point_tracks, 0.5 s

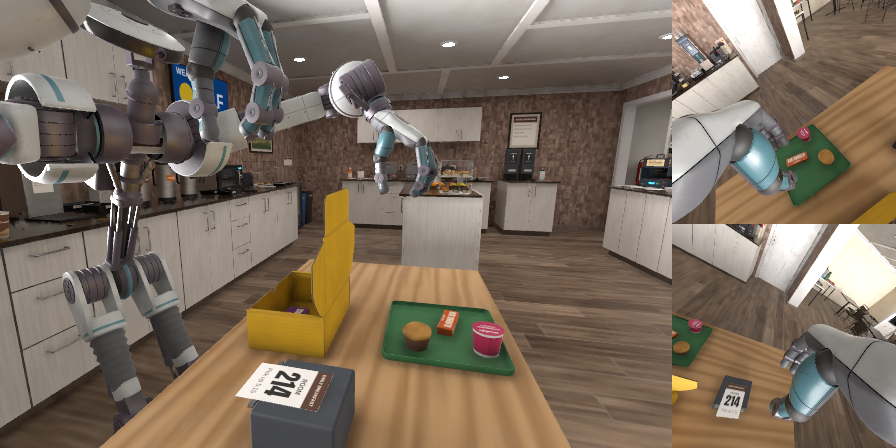R -115 -113 375, 0 98 18, 86 9 -50, 57, tips 21 19 153, 30 97 155, 6 97 154. L 138 -80 723, -9 99 13, -92 -13 37, 46, tips 21 -25 153, 30 -91 154, 5 -91 154. Base. Camera 379, 0 -98 -19
0: (225.7, 4.0, 0.353)
1: (209.2, 123.9, 0.394)
2: (258.1, 119.8, 0.356)
3: (0.021, 0.019, 0.153)
4: (0.030, 0.097, 0.155)
5: (0.006, 0.097, 0.154)
10: (405.2, 129.5, 0.708)
11: (384.0, 184.9, 0.736)
12: (414.1, 187.6, 0.711)
13: (0.021, -0.025, 0.153)
14: (0.030, -0.091, 0.154)
15: (0.005, -0.091, 0.154)
base: (0.000, 0.000, 0.000)

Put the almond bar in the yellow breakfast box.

0: (225.9, 4.5, 0.353)
1: (209.2, 124.4, 0.394)
2: (258.2, 120.4, 0.356)
5: (0.006, 0.096, 0.154)
10: (443.6, 185.5, 0.719)
11: (424.4, 238.4, 0.753)
12: (455.3, 241.8, 0.724)
14: (0.030, -0.092, 0.155)
